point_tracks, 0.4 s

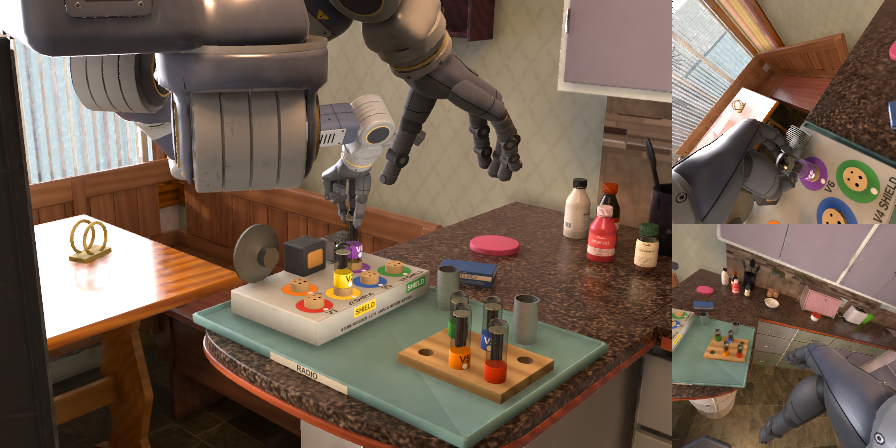R 107 -58 827, -10 85 52, 91 -14 39, 96, tips 15 -12 123, 21 106 124, 4 106 125, -13 107 122, -28 104 102. L 32 -12 1539, -1 95 30, 35 29 -89, 22, tips 15 -27 124, 24 -65 125, 6 -63 125, -10 -42 56, -22 -41 51. Base. Camera 603, 0 -95 -30
0: (461.0, 53.3, 0.765)
1: (390.0, 172.3, 0.805)
2: (487.7, 159.6, 0.850)
3: (0.015, -0.012, 0.123)
4: (0.021, 0.106, 0.124)
5: (0.004, 0.106, 0.125)
6: (-0.013, 0.107, 0.122)
7: (-0.028, 0.104, 0.102)
10: (352.9, 154.9, 1.503)
11: (356.1, 219.9, 1.520)
12: (347.9, 213.7, 1.558)
13: (0.015, -0.027, 0.124)
14: (0.024, -0.065, 0.125)
15: (0.006, -0.063, 0.125)
16: (-0.010, -0.042, 0.056)
17: (-0.022, -0.041, 0.051)
base: (0.000, 0.000, 0.000)

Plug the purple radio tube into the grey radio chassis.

0: (460.9, 53.2, 0.765)
1: (389.9, 172.3, 0.805)
2: (487.6, 159.6, 0.850)
10: (352.8, 156.1, 1.504)
11: (354.6, 220.0, 1.528)
12: (349.2, 215.8, 1.552)
13: (0.019, -0.051, 0.116)
14: (0.022, -0.051, 0.121)
15: (0.006, -0.051, 0.120)
16: (-0.011, -0.042, 0.056)
17: (-0.021, -0.041, 0.052)
